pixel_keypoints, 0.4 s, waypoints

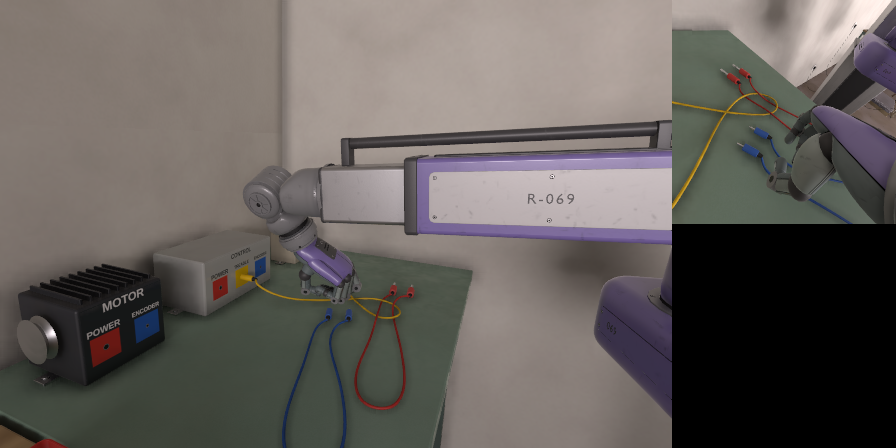R -16 137 697, -13 87 47, 99 16 -3, 9, tips 18 28 104, 18 67 105, 6 36 87, -9 32 78, -18 32 70. Base. Camera 348, 3 -97 -22

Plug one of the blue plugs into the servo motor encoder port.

R492559575485635570499636569t500501500i500499500m500500500r500500499l501500500 B500500500
